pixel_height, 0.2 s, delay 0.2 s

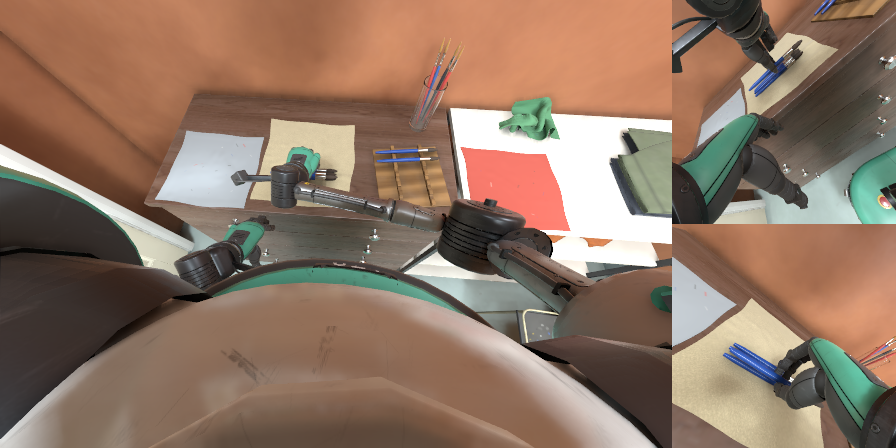R -96 524 367, 3 98 22, 10 -22 97, 7, tips 15 35 124, 24 57 125, 7 57 125, -10 42 56, -22 42 51. L -186 553 162, 0 100 0, -15 0 -99, 96, tips 15 12 123, 21 -106 124, 4 -106 125, -13 -107 122, -28 -104 102. Base. Head 9 66. Camera 720, 0 92 38, 100 0 0

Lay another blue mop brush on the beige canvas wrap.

R300177177500500500493t501514495i498494497m499493497r500500500l501500500 L263247167 E499500
